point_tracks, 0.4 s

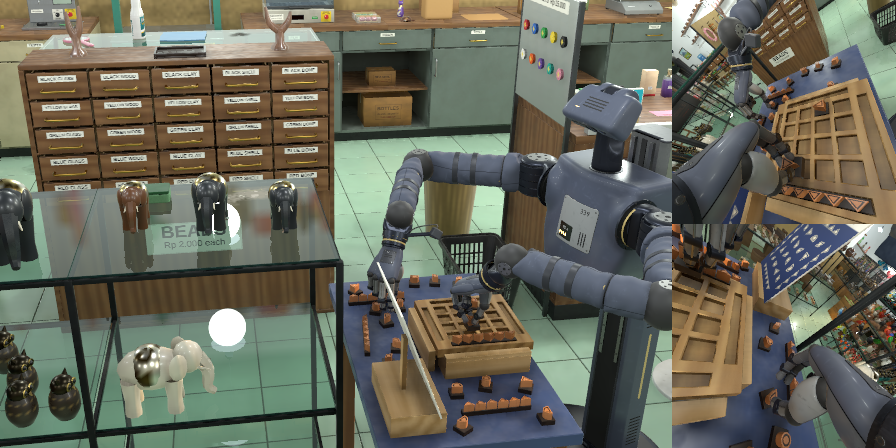R 136 197 1971, 0 92 40, -38 37 -85, 25, tips 15 27 124, 24 67 125, 7 68 125, -10 40 66, -21 39 60. L 311 216 1816, -2 91 42, 64 33 -70, 5, tips 15 -36 124, 24 -57 125, 6 -55 125, -10 -42 56, -22 -42 51. Camera 1828, 0 -91 -41
0: (390.7, 258.6, 1.923)
1: (392.2, 297.6, 1.991)
2: (386.4, 305.9, 1.952)
3: (0.015, 0.027, 0.124)
4: (0.024, 0.067, 0.125)
5: (0.007, 0.068, 0.125)
6: (-0.010, 0.040, 0.066)
7: (-0.021, 0.039, 0.060)
10: (474.9, 270.8, 1.766)
11: (474.4, 319.2, 1.807)
12: (466.1, 314.6, 1.825)
13: (0.015, -0.036, 0.124)
14: (0.024, -0.057, 0.125)
15: (0.006, -0.055, 0.125)
16: (-0.010, -0.042, 0.056)
17: (-0.022, -0.042, 0.051)

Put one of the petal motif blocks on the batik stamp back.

0: (387.6, 264.2, 1.936)
1: (389.4, 302.9, 2.003)
2: (383.2, 311.1, 1.965)
10: (474.1, 275.5, 1.772)
11: (472.6, 323.0, 1.816)
12: (466.0, 319.4, 1.830)
13: (0.015, -0.044, 0.121)
14: (0.023, -0.051, 0.123)
15: (0.006, -0.052, 0.124)
16: (-0.011, -0.042, 0.057)
17: (-0.021, -0.042, 0.051)
